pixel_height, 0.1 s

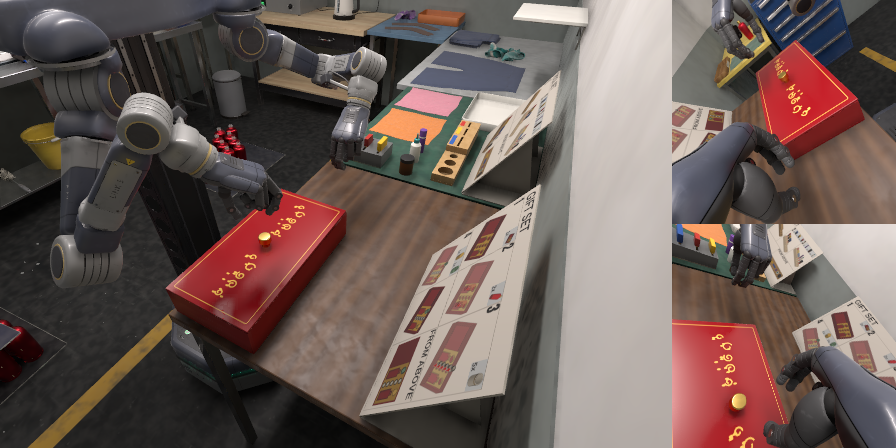R -161 425 523, 3 100 3, 96 -4 29, 44, tips 15 17 124, 24 76 125, 6 76 125, -10 40 66, -21 39 59. L 18 480 790, 0 100 0, 41 0 91, 22, tips 15 -28 124, 24 -65 125, 7 -65 125, -10 -40 66, -22 -39 59. Base. Camera 631, 0 66 75, 100 0 0

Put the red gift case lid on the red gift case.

done
